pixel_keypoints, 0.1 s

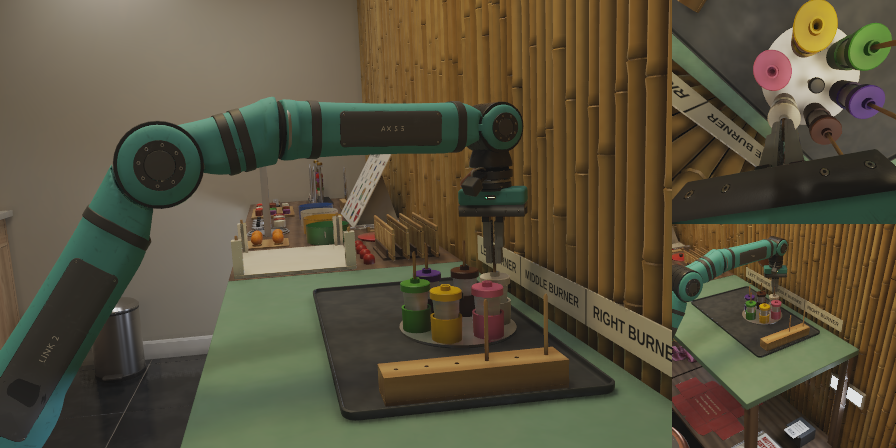R 279 56 1067, 7 99 15, -91 0 41, 4. Base. Camera 1168, -6 -99 -15

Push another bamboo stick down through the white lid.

R654447501670548496643547505 B500500500
